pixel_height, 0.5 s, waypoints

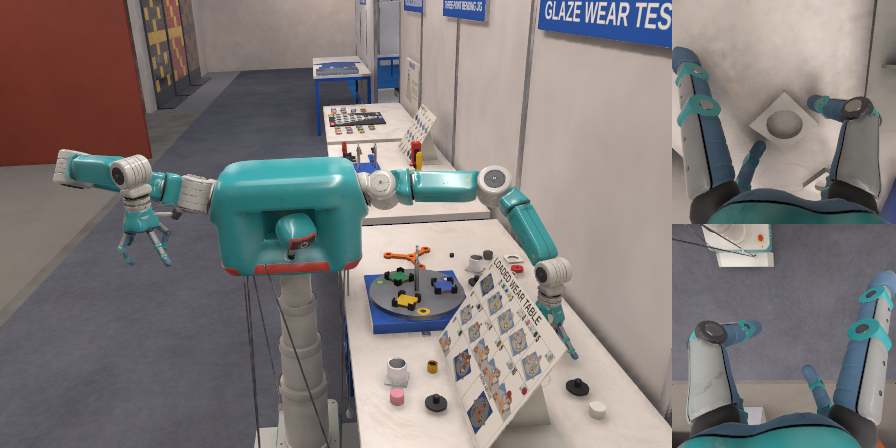R -482 564 1199, 0 100 0, -68 0 -73, 65, tips 0 -39 120, 95 0 110, 0 39 120, -94 0 111. L 525 885 1242, 0 100 1, -84 0 -54, 68, tips 0 40 120, 95 0 110, 0 -41 120, -95 0 110. Base. Camera 897, -2 38 92, 100 4 0

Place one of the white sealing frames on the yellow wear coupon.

R147255333500500500499t500500500i501500499m500500500r498500498 L542344002500500500485t500493494i501500499m500508492r499500499 B500500500
